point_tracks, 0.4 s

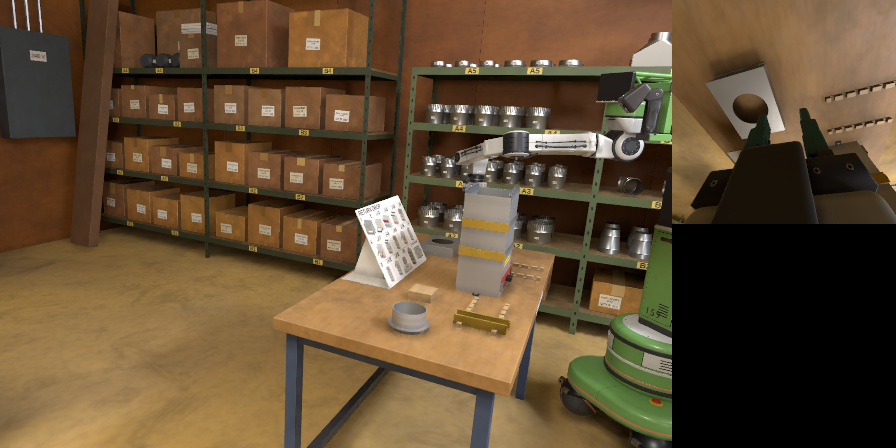R 610 -68 2192, -7 98 17, 85 15 -51, 44. Base. Camera 604, 4 -97 -22
0: (474.2, 181.2, 2.172)
1: (464.1, 206.9, 2.208)
2: (478.1, 208.8, 2.176)
base: (0.000, 0.000, 0.000)

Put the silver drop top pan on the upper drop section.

0: (462.6, 198.8, 2.170)
1: (452.8, 224.1, 2.211)
2: (466.9, 226.2, 2.181)
